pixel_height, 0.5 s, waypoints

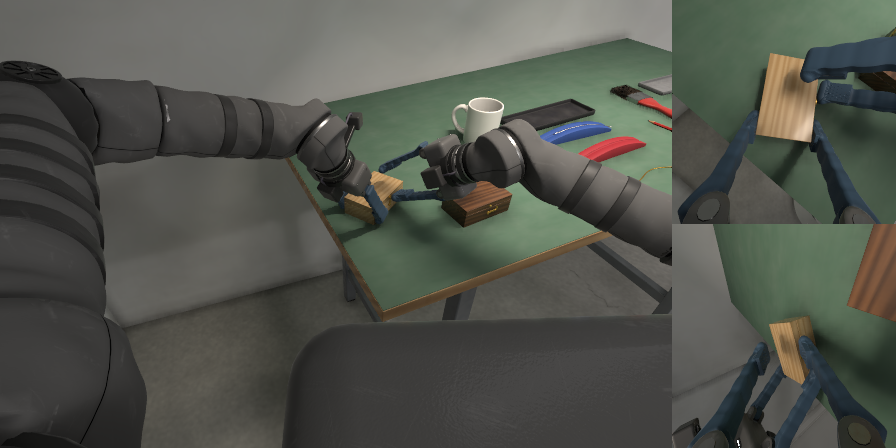R 95 466 660, -56 58 59, 40 82 -42, 44. L 30 505 632, 30 87 40, 81 0 -59, 69. Camera 529, -3 65 76, 100 4 0

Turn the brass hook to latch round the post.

R406178078499500500499 L361205028500500500527
